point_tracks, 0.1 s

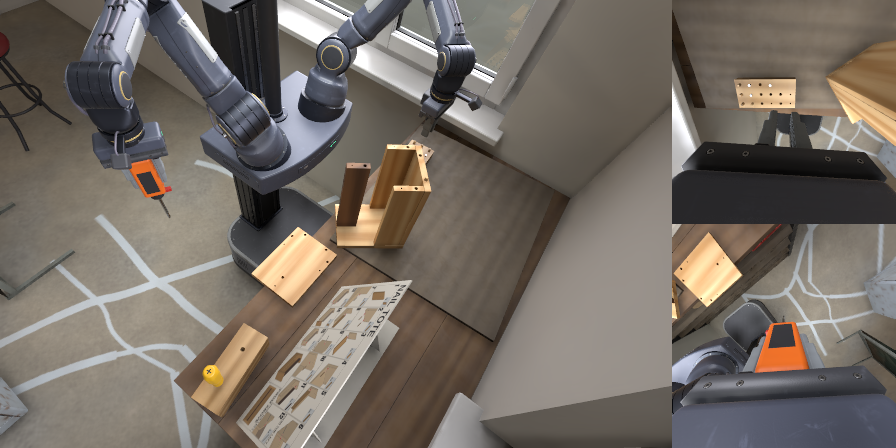R -383 -94 749, -9 53 84, -92 28 -28, 42. L 266 -273 1058, -8 51 86, -63 64 -44, 18. Base. Camera 970, 9 -53 -84
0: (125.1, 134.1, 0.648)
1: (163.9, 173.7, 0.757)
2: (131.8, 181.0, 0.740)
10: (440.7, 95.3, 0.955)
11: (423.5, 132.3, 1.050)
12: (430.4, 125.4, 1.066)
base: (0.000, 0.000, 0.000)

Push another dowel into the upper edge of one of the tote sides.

0: (124.9, 133.7, 0.647)
1: (161.3, 174.0, 0.755)
2: (134.2, 180.2, 0.741)
10: (434.6, 99.9, 1.017)
11: (418.6, 134.5, 1.111)
12: (425.2, 128.0, 1.128)
